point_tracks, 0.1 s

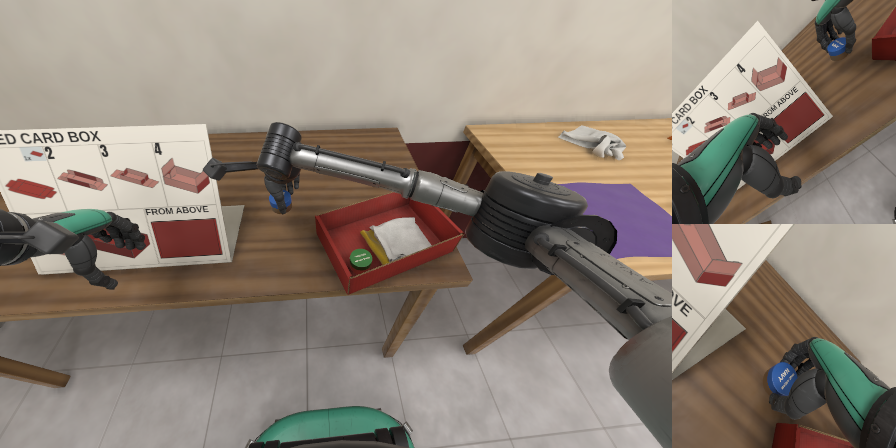R -128 -55 585, -1 65 76, -28 -73 62, 43, tips 15 19 124, 21 78 125, 3 76 125, -12 72 121, -28 73 109. L -353 62 418, -1 67 74, 0 74 -67, 60, tips 15 -9 124, 21 -84 125, 3 -84 126, -12 -85 122, -28 -87 109. Base. Head -5 42. Camera 1308, 1 -66 -75
0: (269.9, 155.3, 0.494)
1: (281.7, 208.9, 0.566)
2: (277.9, 190.6, 0.605)
3: (0.015, 0.019, 0.124)
4: (0.021, 0.078, 0.125)
5: (0.003, 0.076, 0.125)
6: (-0.012, 0.072, 0.121)
7: (-0.028, 0.073, 0.109)
10: (64.9, 209.1, 0.329)
11: (107.7, 282.2, 0.391)
12: (134.9, 241.3, 0.445)
13: (0.015, -0.009, 0.124)
14: (0.021, -0.084, 0.125)
15: (0.003, -0.084, 0.126)
16: (-0.012, -0.085, 0.122)
17: (-0.028, -0.087, 0.109)
base: (0.000, 0.000, 0.000)
head: (-0.087, 0.734)

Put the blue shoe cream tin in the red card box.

0: (287.0, 155.3, 0.483)
1: (295.2, 207.9, 0.558)
2: (293.8, 193.1, 0.589)
3: (0.017, 0.037, 0.120)
4: (0.020, 0.063, 0.123)
5: (0.004, 0.071, 0.124)
6: (-0.012, 0.071, 0.121)
10: (64.7, 209.0, 0.329)
11: (107.4, 282.3, 0.391)
12: (134.7, 241.3, 0.445)
13: (0.015, -0.008, 0.124)
15: (0.003, -0.085, 0.126)
16: (-0.012, -0.084, 0.122)
